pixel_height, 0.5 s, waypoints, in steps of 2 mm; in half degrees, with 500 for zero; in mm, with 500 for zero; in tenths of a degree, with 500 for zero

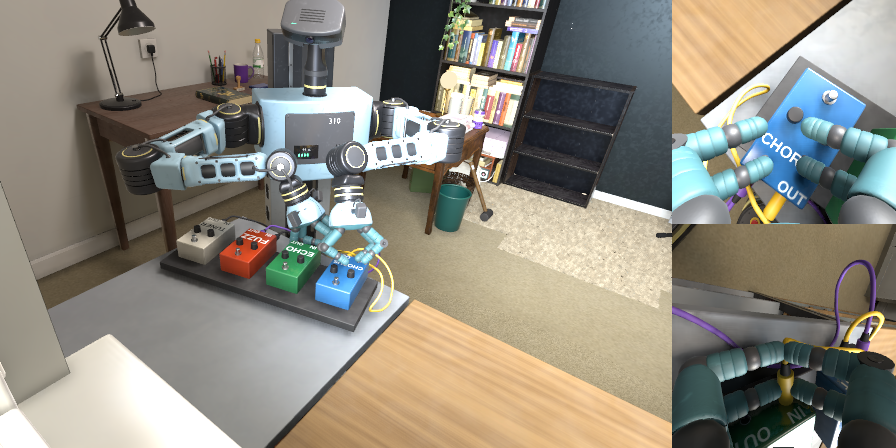R 4 554 816, 45 87 -22, 80 -50 -33, 0, tips 19 -5 109, 19 6 108, -19 12 109, -19 -9 108. L 67 511 703, 11 84 -52, -98 0 -22, 24, tips 19 20 109, 19 -20 109, -19 -17 107, -19 18 107. Base. Camera 1324, 3 50 86, 100 -6 0

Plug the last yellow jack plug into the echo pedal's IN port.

R323252385501500500500t500513487i500482482m500478480r500518482 L353270404500500499499t500500500i500500500m500492506r500505506 B500500500
